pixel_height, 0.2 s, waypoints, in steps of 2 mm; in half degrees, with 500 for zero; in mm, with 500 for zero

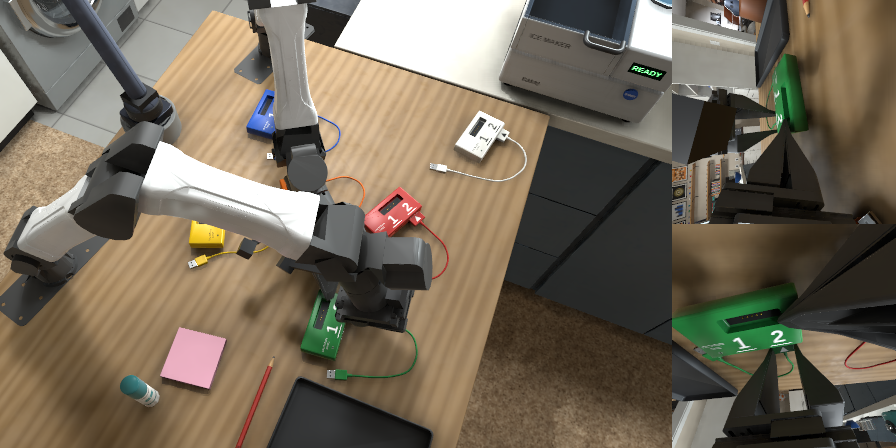R 49 784 266, 32 94 -10, 28 0 96, 25. L 0 774 297, 44 37 -82, -17 93 33, 0. Camera 1680, 1 88 48, 100 -2 0

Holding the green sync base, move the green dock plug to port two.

R357314448500500501495 L326292453500500500500
